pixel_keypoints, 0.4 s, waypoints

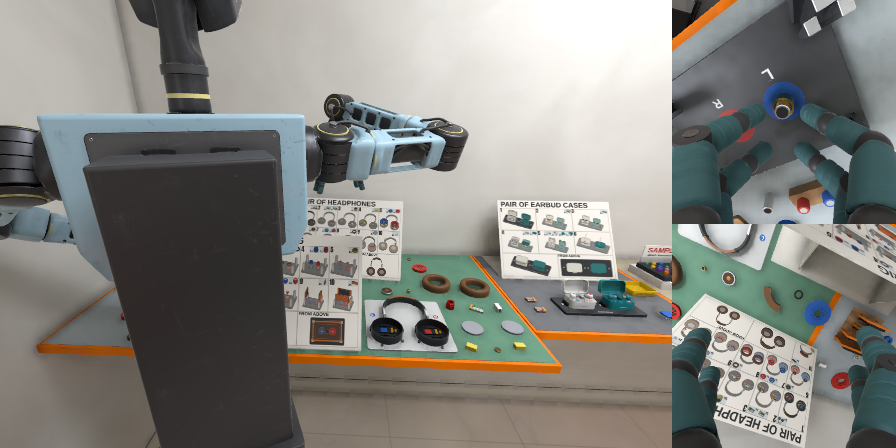R 10 -112 914, 0 94 34, -93 12 -34, 112, tips 19 -66 131, 19 66 131, -19 66 131, -19 -66 131. L -499 255 900, 5 95 31, -84 -13 53, 26, tips 19 20 130, 19 -22 131, -19 -18 131, -19 17 131. Base. Camera 590, 0 -94 -35

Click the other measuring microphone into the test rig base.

R503381500522440500481445500i500500500 L319569496326621494333626499t500499501i500501500m500498500r500502500 B500500500
